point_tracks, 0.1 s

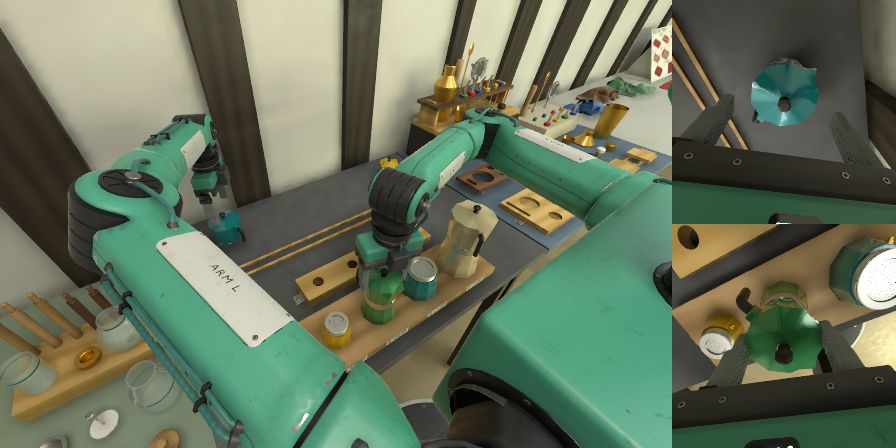R 94 109 597, 0 73 68, 95 -22 24, 72. L -306 -45 786, 0 74 67, -8 -67 74, 102. Base. Camera 619, 0 -74 -68
0: (389.6, 235.2, 0.515)
1: (360.5, 283.9, 0.586)
2: (402.7, 271.8, 0.608)
10: (205.0, 166.1, 0.706)
11: (222.7, 192.1, 0.831)
12: (213.2, 221.3, 0.741)
base: (0.000, 0.000, 0.000)

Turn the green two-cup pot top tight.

0: (389.5, 235.2, 0.516)
1: (360.9, 275.9, 0.600)
2: (402.6, 280.3, 0.593)
